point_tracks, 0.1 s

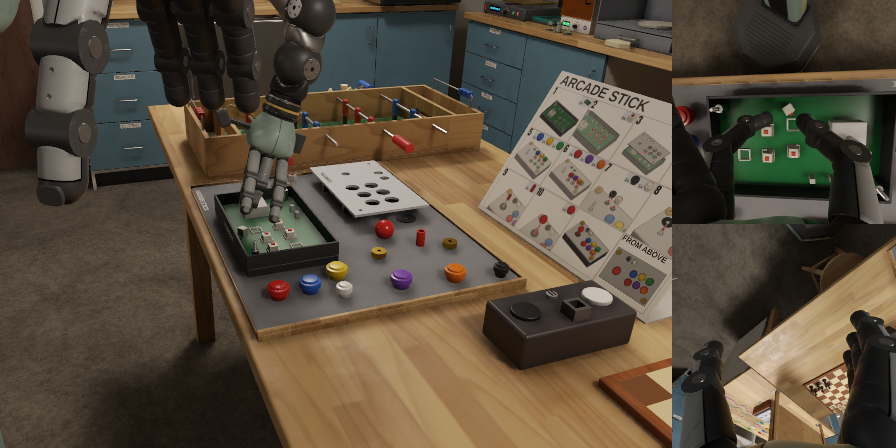R -93 -55 317, -3 90 44, 23 -42 88, 126, tips 0 -75 145, 23 74 147, 0 74 147, -23 74 147. L -144 -39 1024, -36 91 21, -27 -31 91, 23, tips 0 22 145, 23 -103 129, 0 -19 146, -23 -102 129. Base. Camera 507, 2 -90 -44
0: (122.4, -161.3, 0.265)
1: (62.7, 162.2, 0.253)
2: (210.3, 82.8, 0.381)
3: (0.000, -0.075, 0.145)
4: (0.023, 0.074, 0.147)
5: (0.000, 0.074, 0.147)
6: (-0.023, 0.074, 0.147)
10: (272.1, 130.7, 0.999)
11: (245.2, 195.7, 1.044)
12: (248.9, 203.1, 1.004)
13: (0.000, 0.022, 0.145)
14: (0.023, -0.103, 0.129)
15: (0.000, -0.019, 0.146)
16: (-0.023, -0.102, 0.129)
base: (0.000, 0.000, 0.000)

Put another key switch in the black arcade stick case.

0: (118.7, -163.2, 0.265)
1: (59.5, 159.9, 0.253)
2: (208.0, 81.2, 0.381)
10: (277.1, 133.6, 1.017)
11: (240.2, 196.0, 1.042)
12: (250.6, 203.4, 1.008)
